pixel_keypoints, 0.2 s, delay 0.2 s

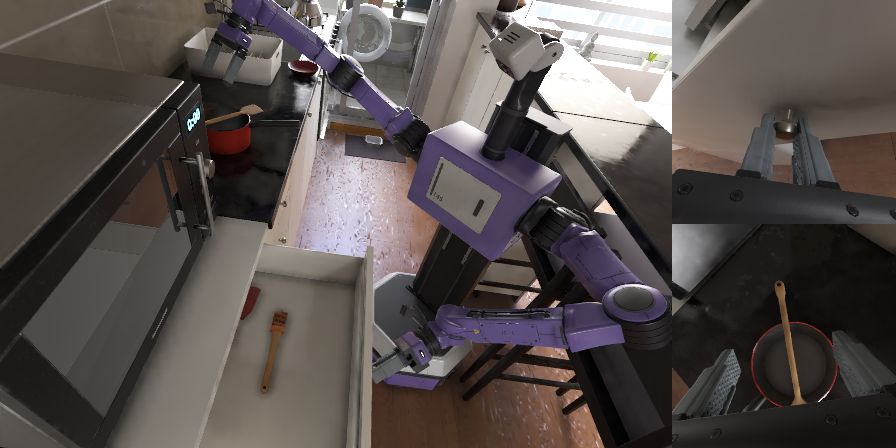R -336 -437 1025, -49 84 24, -72 -54 44, 94. L 90 337 812, -86 50 -9, -6 8 100, 21. Camera 856, 12 -71 -69

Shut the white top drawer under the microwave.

R400211500394282500371261500 L567675499521714487522718513
